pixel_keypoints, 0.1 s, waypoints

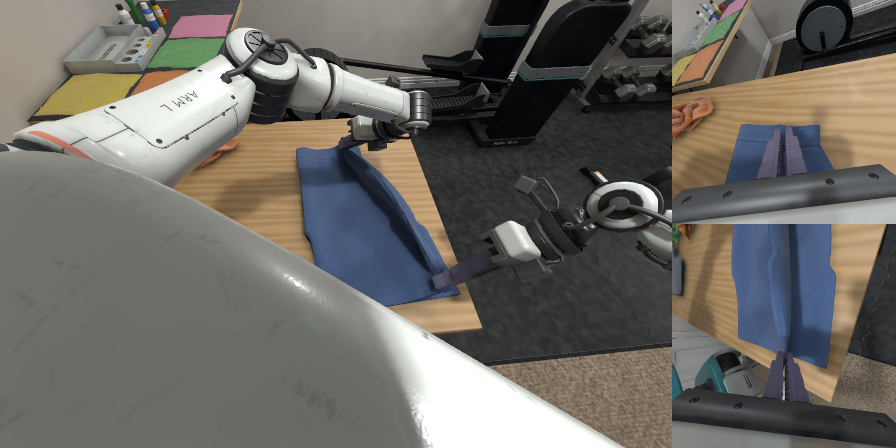R 202 110 473, -57 50 65, 82 22 54, 4. L 26 -225 707, -48 -4 87, 87 -13 48, 7. Base. Head 32 57. Camera 1327, 0 -54 -84

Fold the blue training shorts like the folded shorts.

R667546504600584500608586507 L533363500511381497505381503
